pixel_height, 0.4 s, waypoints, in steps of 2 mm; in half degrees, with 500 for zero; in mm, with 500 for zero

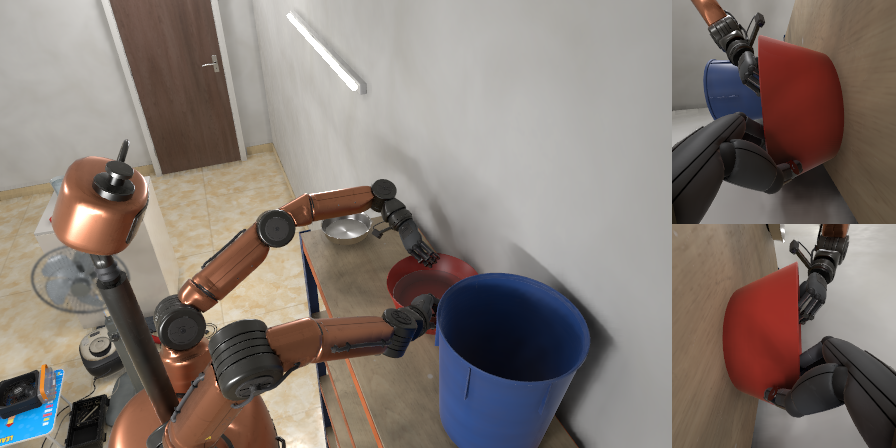R 176 836 764, 60 78 19, 6 -28 96, 1, tips 12 30 104, 17 42 105, 5 44 104, -12 44 103. L 192 834 962, 68 69 -25, 8 27 96, 0, tips 13 -33 103, 18 -46 105, 3 -45 105, -11 -46 102. Camera 2393, -3 59 81, 100 6 0

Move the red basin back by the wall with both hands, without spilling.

R436320778500500501526t501490500i500517500m500514501r501516498 L429261779500499500527t500512501i500486499m499485499r500487500
